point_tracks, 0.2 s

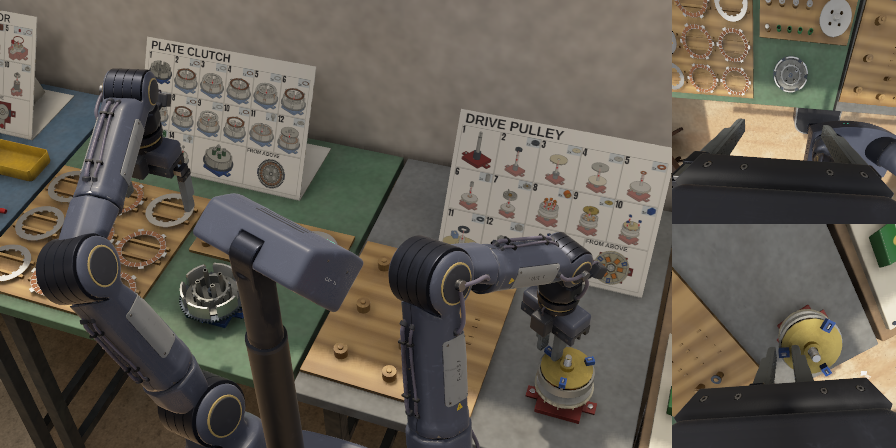R 373 216 1639, 6 72 70, 63 51 -58, 21. L -308 -48 1623, 6 72 69, 93 22 -30, 110. Base. Camera 1432, -6 -72 -70
0: (556.2, 301.6, 1.556)
1: (540.0, 339.9, 1.651)
2: (558.1, 353.9, 1.627)
10: (142.8, 141.1, 1.540)
11: (190.0, 203.1, 1.604)
12: (124.5, 187.5, 1.643)
base: (0.000, 0.000, 0.000)

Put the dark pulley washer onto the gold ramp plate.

0: (555.4, 295.1, 1.546)
1: (539.2, 334.0, 1.641)
2: (557.3, 348.1, 1.617)
10: (142.9, 141.1, 1.540)
11: (190.1, 203.0, 1.604)
12: (124.5, 187.4, 1.643)
